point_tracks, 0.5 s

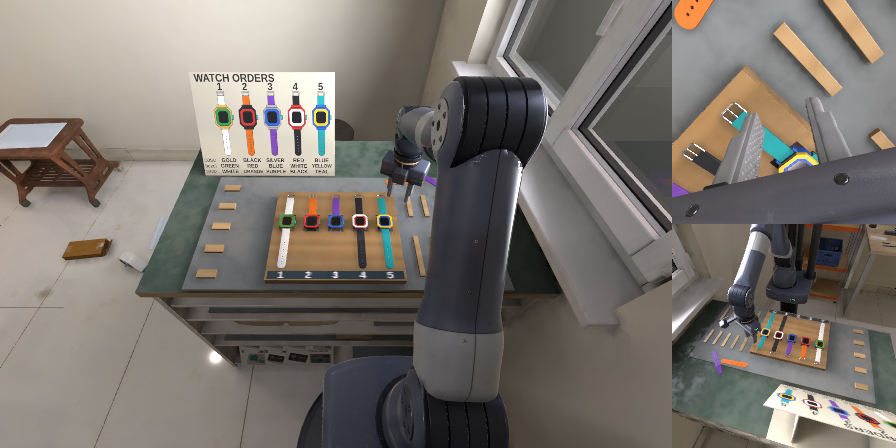R 174 -82 818, 1 62 78, 89 36 -29, 38. Base. Head 0 52. Camera 1522, 0 -62 -79
0: (405.4, 159.3, 0.724)
1: (387.8, 190.1, 0.826)
2: (407.6, 197.0, 0.809)
base: (0.000, 0.000, 0.000)
head: (0.001, 0.906)

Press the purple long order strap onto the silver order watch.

0: (426.5, 149.1, 0.749)
1: (411.8, 177.0, 0.860)
2: (420.7, 190.5, 0.825)
head: (0.000, 0.906)
